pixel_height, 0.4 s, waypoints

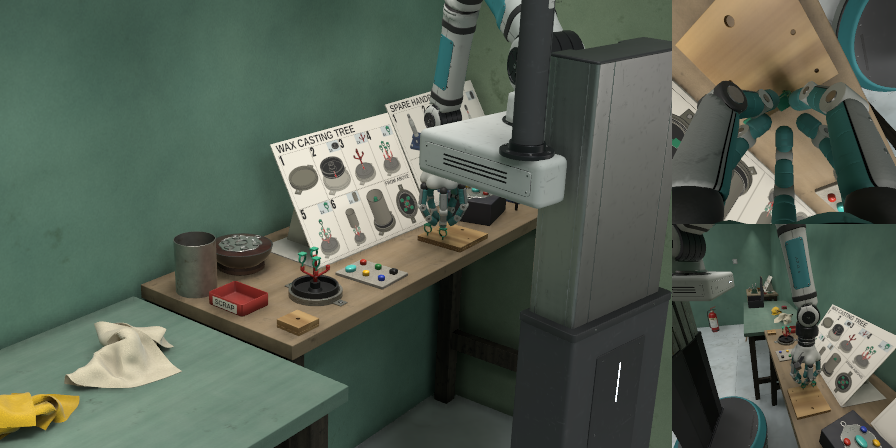R 262 798 2202, 5 100 5, -64 7 -77, 26, tips 0 -21 147, 20 -6 146, 12 17 147, -12 17 147, -19 -6 147. Base. Camera 865, 0 35 94, 100 -1 0

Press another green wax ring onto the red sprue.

R442225048500500500492t500505500i496501500m497495500r503496500l505502500 B500500500
